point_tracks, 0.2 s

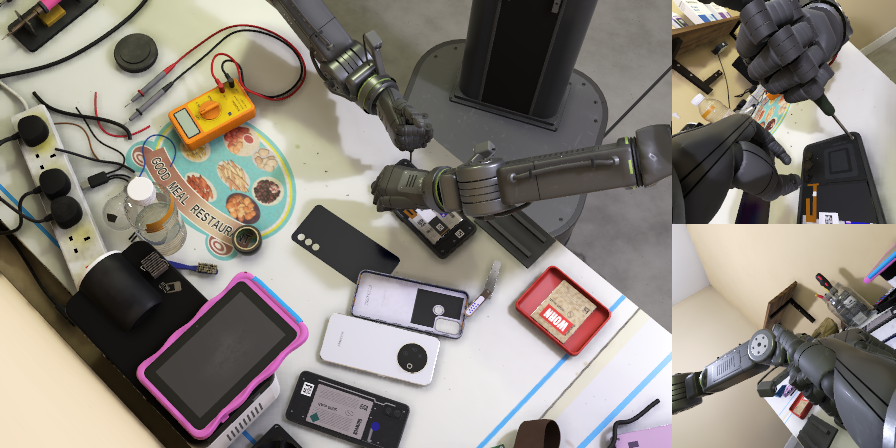R 162 -139 1399, 96 16 -23, -26 81 -52, 0, tips 59 78 67, 19 36 49, 5 34 43, -10 33 39, -23 30 41. L 85 -41 1472, -16 32 93, 93 37 3, 6, tips 12 -26 105, 13 -52 105, 5 -37 62, -8 -34 56, -18 -33 50. Base. Camera 1380, -3 -39 -92
0: (367.0, 115.0, 1.427)
1: (449.2, 121.2, 1.405)
2: (446.3, 131.8, 1.394)
3: (0.059, 0.078, 0.067)
4: (0.019, 0.036, 0.049)
5: (0.005, 0.034, 0.043)
6: (-0.010, 0.033, 0.039)
7: (-0.023, 0.030, 0.041)
10: (409.7, 166.2, 1.360)
11: (399.1, 198.8, 1.473)
12: (383.3, 192.4, 1.472)
13: (0.012, -0.026, 0.105)
14: (0.013, -0.052, 0.105)
15: (0.005, -0.037, 0.062)
16: (-0.008, -0.034, 0.056)
17: (-0.018, -0.033, 0.050)
base: (0.000, 0.000, 0.000)

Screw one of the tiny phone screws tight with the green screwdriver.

0: (362.5, 136.6, 1.416)
1: (438.3, 105.0, 1.422)
2: (442.9, 115.3, 1.412)
3: (0.054, 0.081, 0.067)
4: (0.019, 0.037, 0.047)
5: (0.005, 0.037, 0.044)
6: (-0.010, 0.035, 0.039)
7: (-0.024, 0.031, 0.040)
10: (410.1, 166.2, 1.360)
11: (399.3, 198.8, 1.473)
12: (383.4, 192.3, 1.472)
13: (0.012, -0.026, 0.104)
14: (0.013, -0.053, 0.105)
15: (0.005, -0.037, 0.063)
